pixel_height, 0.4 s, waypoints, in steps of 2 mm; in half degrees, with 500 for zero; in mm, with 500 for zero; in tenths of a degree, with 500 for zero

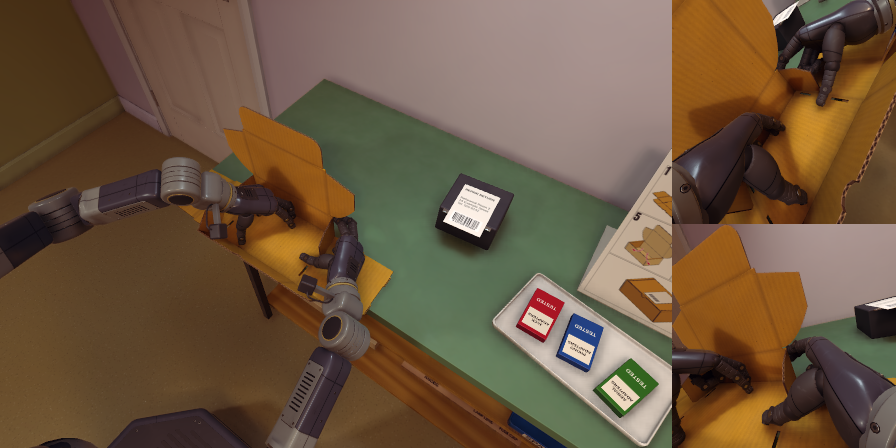R -56 744 521, -54 44 72, 64 -35 69, 88, tips 15 -5 124, 24 98 126, 7 99 125, -10 40 66, -21 39 60. L -175 763 557, 1 100 4, -91 3 -41, 96, tips 16 9 123, 24 -102 125, 6 -103 125, -10 -40 66, -21 -39 60. Base. Camera 1598, -3 80 60, 100 3 0

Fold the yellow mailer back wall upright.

R319243415499499500498t500500500i500496501m499499500r500500499l500500499 L266234411499501502486t499495501i500500500m502504502r501500500l500500500 B500500500
